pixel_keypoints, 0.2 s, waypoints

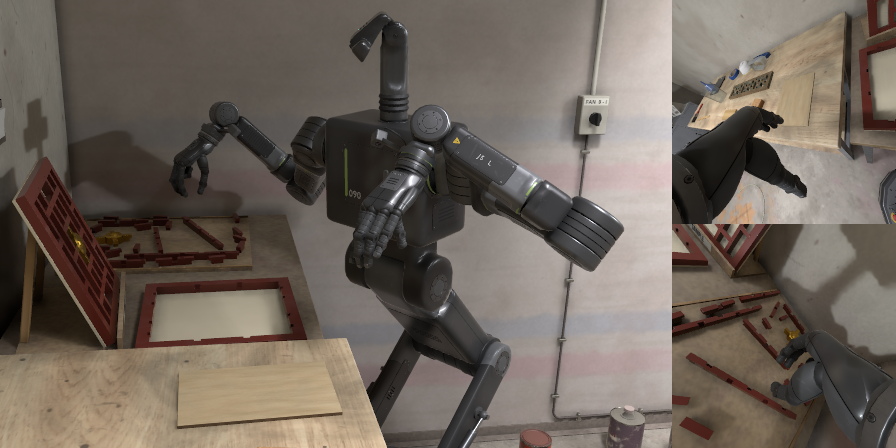R -384 -89 1962, -3 95 30, -84 14 -53, 30, tips 15 24 124, 24 68 126, 6 70 125, -10 40 66, -21 39 59. L 75 43 1253, -2 95 30, 70 -20 69, 96, tips 15 12 123, 21 -106 124, 4 -106 125, -13 -107 122, -28 -104 102. Base. Camera 1497, 2 -95 -30

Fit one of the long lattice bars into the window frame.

R360412520369474518354477521t500504499i499498499m500497499r500500500l500500500 L544435500564525500520549500 B500500500
